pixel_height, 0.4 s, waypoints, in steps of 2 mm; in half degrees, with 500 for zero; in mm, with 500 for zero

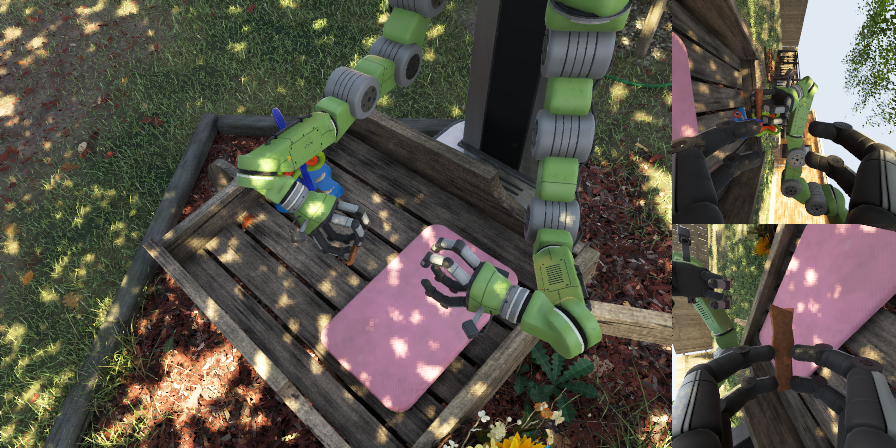R -46 855 632, 74 61 -30, -61 79 9, 15, tips 18 -16 130, 18 15 129, -18 14 129, -18 -14 129. L 73 782 522, -83 3 56, -2 -100 1, 46, tips 18 31 131, 18 -31 130, -18 -31 130, -18 31 130. Camera 1420, -9 78 62, 99 11 0

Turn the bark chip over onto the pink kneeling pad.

R384227307488517457486t500505497i500493497m500496498r500504498 L421261319500500500501t500500500i500500500m500500500r500500500
